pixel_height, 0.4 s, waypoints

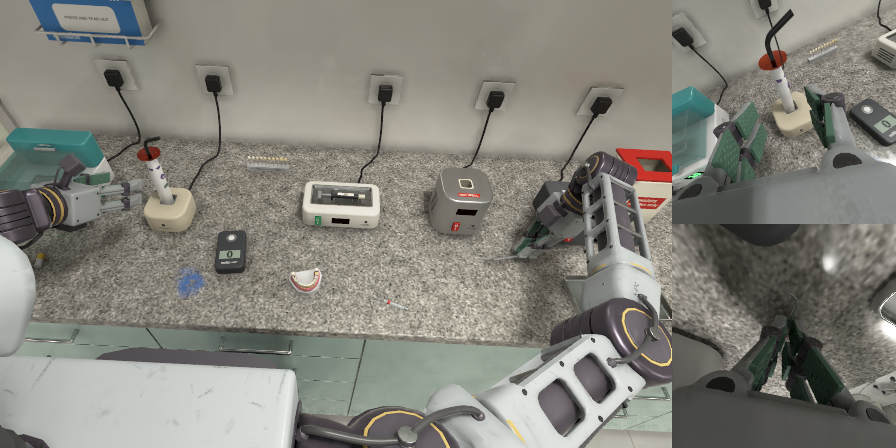R 478 708 537, -28 96 -7, 21 -1 -98, 7. L -407 548 540, 22 54 81, 97 -1 -25, 60. Camera 743, 3 76 65, 100 -4 0

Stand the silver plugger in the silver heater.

R527224110512491481494 L117188194500500500500
